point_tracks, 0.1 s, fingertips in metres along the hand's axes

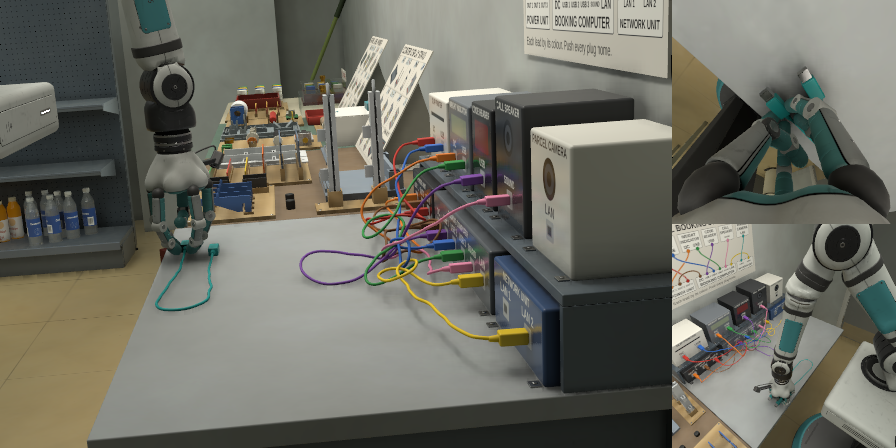R -243 30 1490, 7 97 24, 5 24 -97, 30, tips 0 28 100, 14 -4 148, 12 17 147, -12 17 147, -13 -4 148. Base. Camera 379, -7 -97 -23
0: (175.4, 168.1, 1.461)
1: (185.4, 237.4, 1.514)
2: (181.9, 245.5, 1.466)
3 thumb: (0.000, 0.028, 0.100)
4 index: (0.014, -0.004, 0.148)
5 middle: (0.012, 0.017, 0.147)
6 ring: (-0.012, 0.017, 0.147)
7 little: (-0.013, -0.004, 0.148)
base: (0.000, 0.000, 0.000)

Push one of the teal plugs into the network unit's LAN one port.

0: (179.8, 150.5, 1.428)
1: (191.3, 221.9, 1.481)
2: (186.3, 229.7, 1.433)
4 index: (0.004, -0.005, 0.143)
7 little: (-0.003, -0.004, 0.142)
